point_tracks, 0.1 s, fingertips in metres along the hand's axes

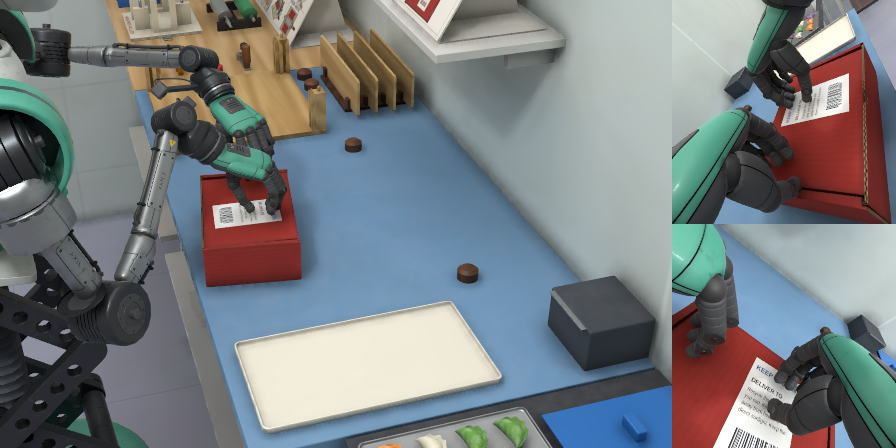R -133 -35 1713, 14 82 55, 98 -20 6, 18, tips 15 31 124, 21 64 125, 4 64 125, -12 65 121, -27 67 109. L -168 -97 1810, 17 92 37, -60 -20 77, 20, tips 15 -29 124, 21 -64 125, 4 -64 125, -13 -64 122, -27 -67 109. Base. Camera 975, -1 -85 -53
0: (244.9, 142.4, 1.647)
1: (247.2, 205.1, 1.712)
2: (268.7, 200.7, 1.714)
3 thumb: (0.015, 0.031, 0.124)
4 index: (0.021, 0.064, 0.125)
5 middle: (0.004, 0.064, 0.125)
6 ring: (-0.012, 0.065, 0.121)
7 little: (-0.027, 0.067, 0.109)
10: (229.2, 106.7, 1.766)
11: (237.1, 168.2, 1.825)
12: (248.8, 171.6, 1.794)
13 thumb: (0.015, -0.029, 0.124)
14 index: (0.021, -0.064, 0.125)
15 middle: (0.004, -0.064, 0.125)
16 ring: (-0.013, -0.064, 0.122)
17 little: (-0.027, -0.067, 0.109)
base: (0.000, 0.000, 0.000)

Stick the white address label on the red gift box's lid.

0: (235.3, 144.7, 1.646)
1: (236.4, 207.6, 1.710)
2: (260.6, 202.8, 1.712)
3 thumb: (0.015, 0.027, 0.125)
4 index: (0.021, 0.063, 0.125)
10: (230.0, 108.8, 1.769)
11: (237.2, 170.0, 1.829)
12: (249.9, 173.6, 1.796)
13 thumb: (0.014, -0.026, 0.125)
15 middle: (0.004, -0.063, 0.125)
